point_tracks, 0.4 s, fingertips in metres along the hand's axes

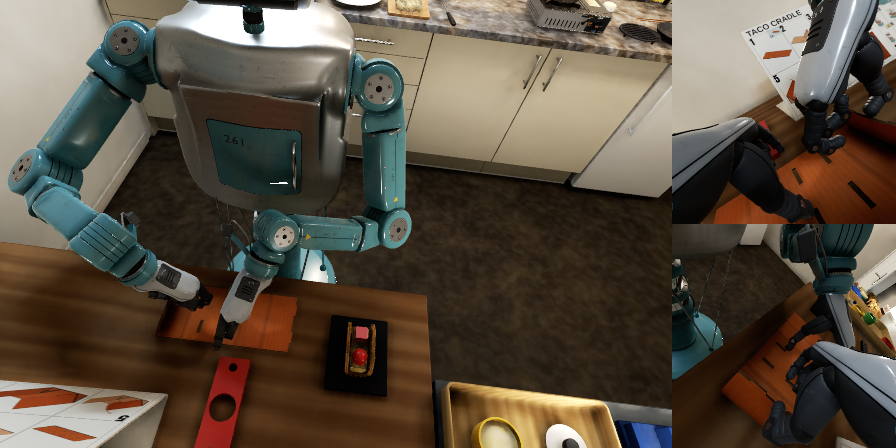R -314 157 747, -30 58 75, 95 26 18, 22, tips 16 22 105, 16 75 107, 6 43 74. L -218 201 745, -40 65 65, 14 -66 74, 52, tips 15 -1 125, 15 -92 125, 6 -44 74. Base. Camera 747, 8 -62 -78
0: (177.1, 272.6, 0.657)
1: (167.1, 299.2, 0.744)
2: (188.8, 304.0, 0.751)
3 thumb: (0.016, 0.022, 0.105)
4 index: (0.016, 0.075, 0.107)
5 middle: (0.006, 0.043, 0.074)
10: (239.7, 292.2, 0.667)
11: (231.7, 309.0, 0.772)
12: (218.9, 339.9, 0.719)
13 thumb: (0.015, -0.001, 0.125)
14 index: (0.015, -0.092, 0.125)
15 middle: (0.006, -0.044, 0.074)
base: (0.000, 0.000, 0.000)

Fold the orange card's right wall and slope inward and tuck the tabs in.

0: (176.8, 273.6, 0.658)
1: (166.2, 299.7, 0.745)
2: (189.6, 304.7, 0.753)
3 thumb: (0.017, 0.018, 0.107)
4 index: (0.016, 0.074, 0.107)
10: (241.0, 294.6, 0.679)
11: (233.1, 311.7, 0.783)
12: (220.4, 342.6, 0.728)
13 thumb: (0.012, 0.000, 0.125)
15 middle: (0.006, -0.043, 0.074)
